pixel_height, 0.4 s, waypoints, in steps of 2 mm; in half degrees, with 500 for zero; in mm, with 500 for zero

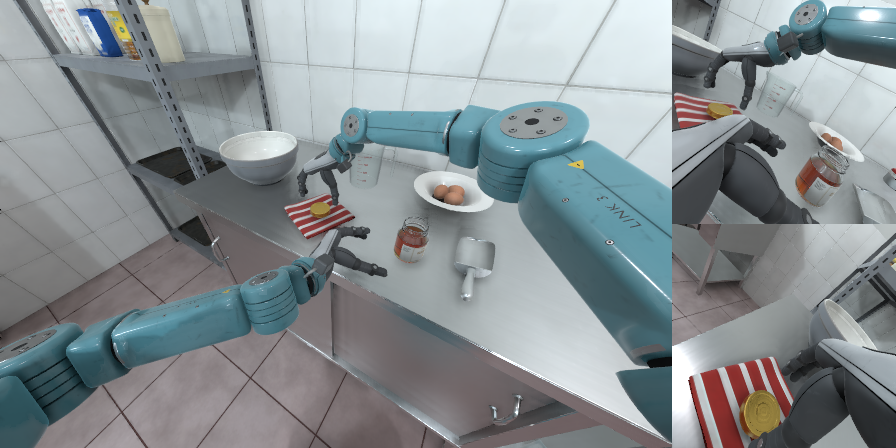R -47 346 513, 0 100 0, -89 0 45, 85, tips 15 -3 124, 21 96 126, 4 98 125. L 71 339 308, 92 34 19, 20 0 -98, 93, tips 15 7 124, 21 -101 126, 4 -101 126. Camera 1320, 0 66 75, 100 0 0

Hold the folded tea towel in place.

R322187508500500500499t500500500i500499500m500498500 L370249490500500500499t500500500i500500500m500500500
